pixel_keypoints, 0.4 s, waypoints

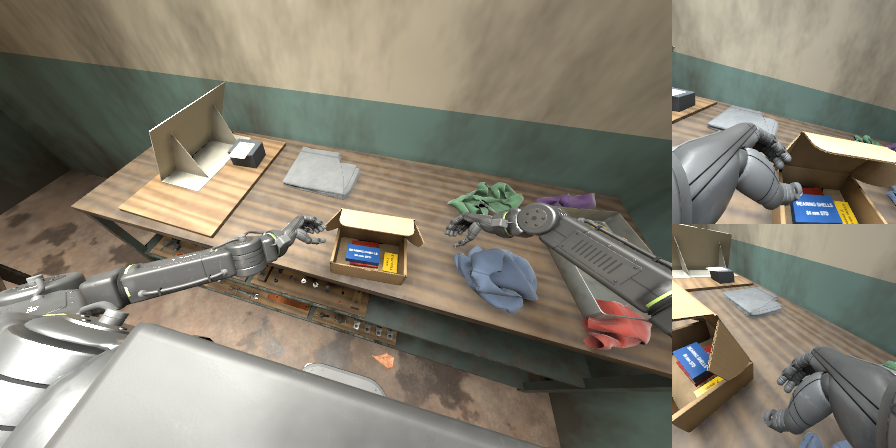R 333 39 637, -44 67 60, -11 -70 70, 31, tips 13 17 105, 18 61 106, 3 59 105, -10 59 102, -23 62 92. L -38 25 595, 83 26 50, 7 83 -56, 26, tips 13 -20 104, 17 -58 105, 3 -59 105, -11 -59 102, -23 -62 92. Base. Head 15 53. Camera 1488, 0 -61 -80

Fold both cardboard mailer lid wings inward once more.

R668505403620538459618518441t500504500i500498499m500500500r500500500l500500500 L434501522479519523476499523t500500500i500500500m500500500r500499500l500500500 B500500500
